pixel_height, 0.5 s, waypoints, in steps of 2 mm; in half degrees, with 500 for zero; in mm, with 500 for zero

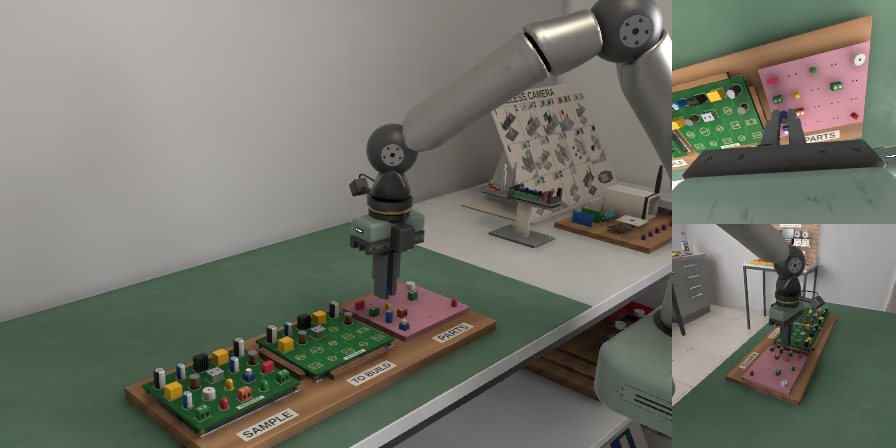R 91 469 1073, 0 100 0, 81 0 59, 10. Camera 1397, 1 32 95, 100 -3 0

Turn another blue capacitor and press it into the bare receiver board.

R343300463501629500490
